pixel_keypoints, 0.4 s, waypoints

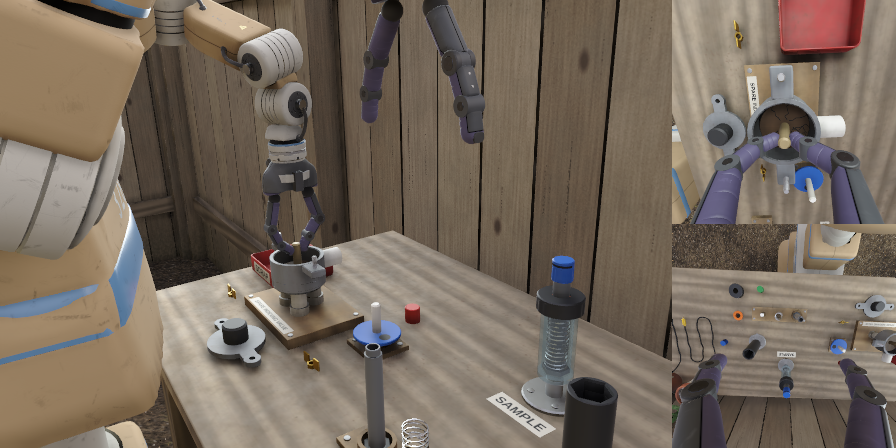R 69 -95 511, 6 94 32, -49 -25 84, 126, tips 0 -74 146, 0 74 147. L -67 36 973, 6 94 32, 87 -21 44, 8, tips 0 13 145, 0 -11 146. Base. Camera 1296, -6 -94 -33

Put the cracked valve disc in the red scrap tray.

R574128500633351501532326501 L450384488461489487451492490t500482490i500530483 B500499500
